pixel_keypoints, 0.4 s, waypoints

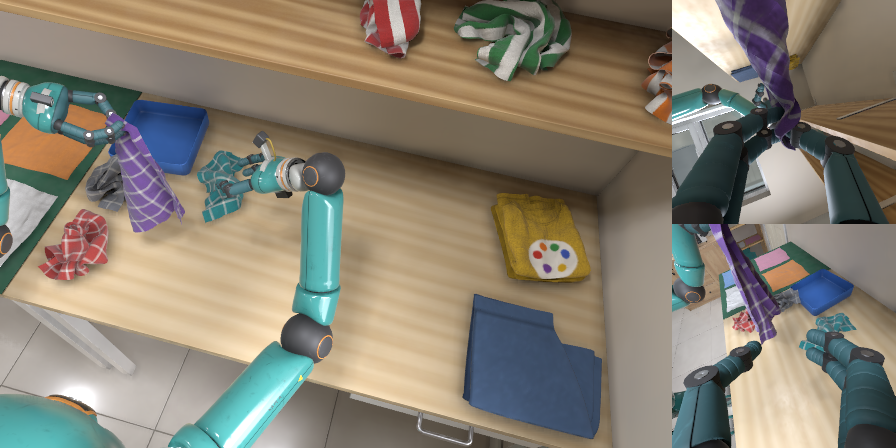R -200 -95 932, -77 -5 64, 55 -57 61, 49, tips 0 -34 146, 12 33 147, -12 33 147. L -402 -181 863, 92 22 32, 16 -97 20, 0, tips 0 3 142, 12 -7 145, -12 -1 143. Base. Camera 1842, 6 -53 -84

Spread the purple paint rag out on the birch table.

R452437489396454487421423492t500500500i500500500m500500500 L212320505285342503282357501t500480487i500520489m500514492 B500500500
